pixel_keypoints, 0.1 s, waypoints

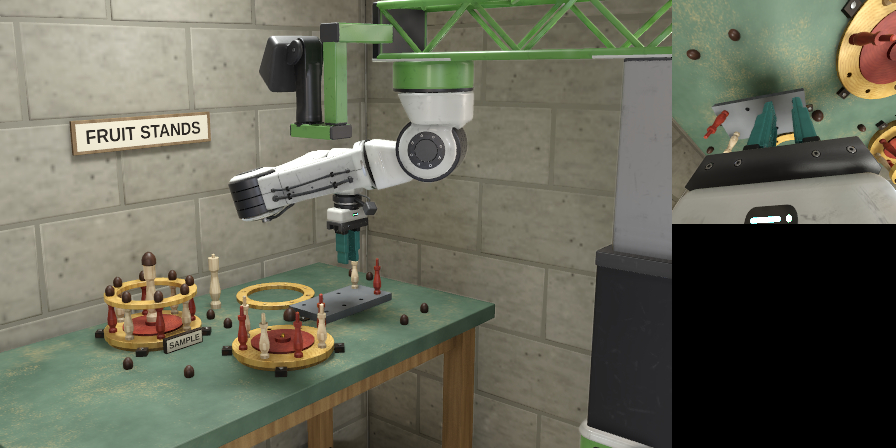R 29 80 1806, 2 98 20, -69 16 -71, 25. Base. Camera 625, -1 -98 -21

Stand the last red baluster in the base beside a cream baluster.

R518469530524537530513542530 B500501500
